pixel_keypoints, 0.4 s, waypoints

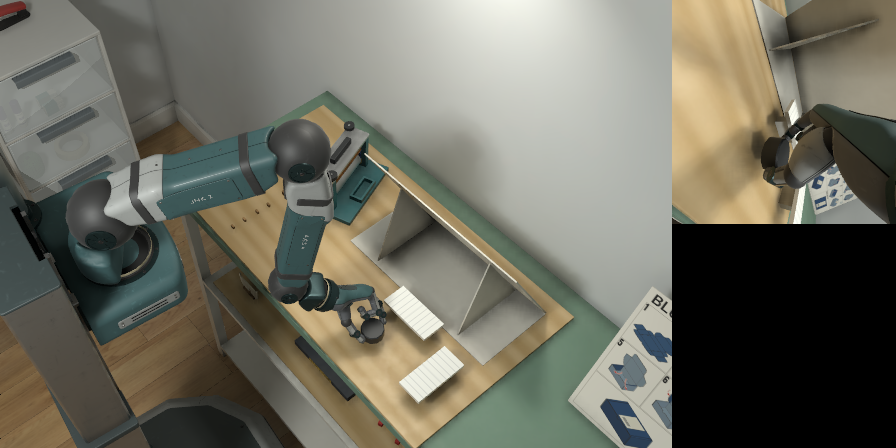R 73 214 1634, 42 82 39, 74 -56 37, 28, tips 15 17 124, 16 76 125, 6 43 64. Base. Camera 1467, -2 -62 -78

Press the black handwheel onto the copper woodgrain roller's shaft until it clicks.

R508566497520634513532621507t500511499i500489499m500501499
